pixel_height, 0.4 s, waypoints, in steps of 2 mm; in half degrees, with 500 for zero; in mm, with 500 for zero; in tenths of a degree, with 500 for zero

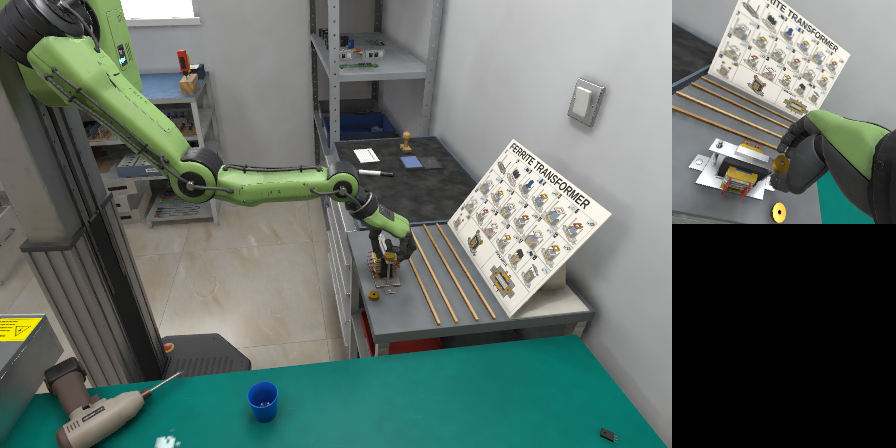R 119 575 766, 3 100 3, 100 -2 -8, 31, tips 15 23 124, 23 69 125, 6 70 125, -10 40 66. Base. Camera 1519, 0 54 84, 100 1 0

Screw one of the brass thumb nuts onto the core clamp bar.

R388253471479470499504t500498500i500502500m500502500r500500500 B500500500
